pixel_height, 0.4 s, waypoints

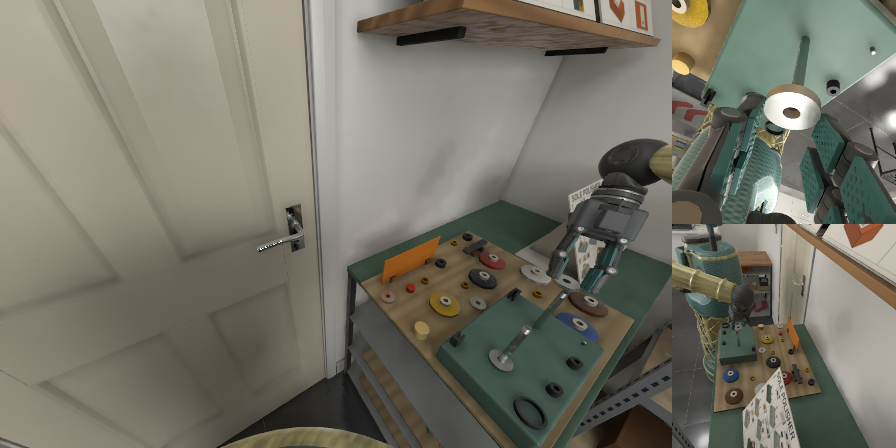R 469 332 311, -35 84 -41, 76 1 -65, 41. Camera 562, 0 56 83, 100 0 0

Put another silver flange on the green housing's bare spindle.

R572286218499498500490
